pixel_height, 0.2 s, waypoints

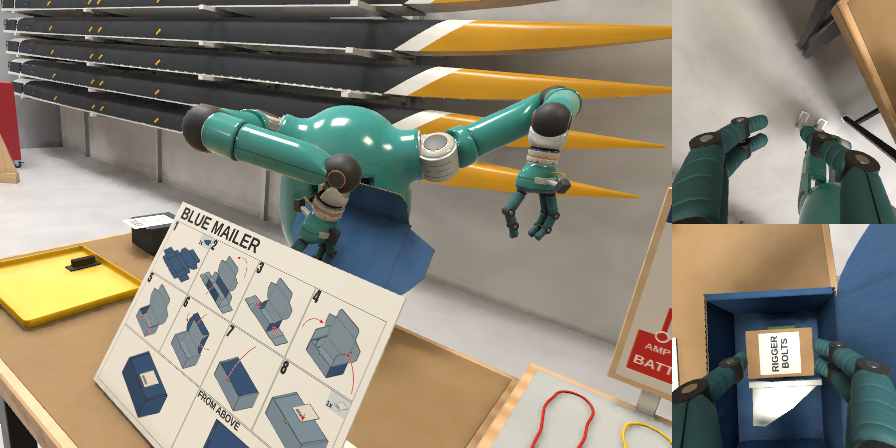R -33 370 853, -25 94 23, 68 0 74, 65, tips 0 -45 146, 12 37 147, -12 37 146. L 436 257 917, 1 100 1, -97 1 -22, 35, tips 0 27 146, 12 -26 146, -12 -26 147. Base. Camera 465, 3 29 96, 99 -10 0

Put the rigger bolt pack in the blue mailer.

R300287056496499495485t500514499i500488498m500488499 L524230209501500500501t500500500i500500500m500500500 B500500500
